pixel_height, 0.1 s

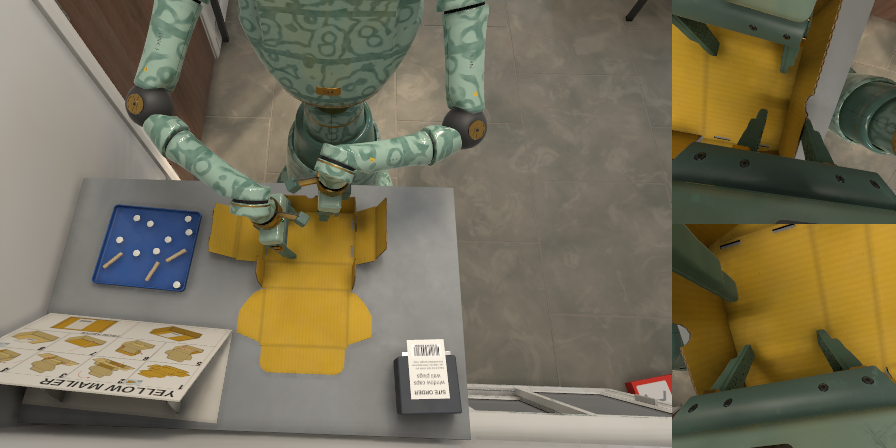R -112 1012 378, 31 95 -1, -4 0 -100, 88. L -35 978 439, -15 99 0, 4 1 100, 46. Base. Camera 1029, -1 93 37, 100 1 0

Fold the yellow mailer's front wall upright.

R292236002500500501500 L325205042503500511473 B500500500
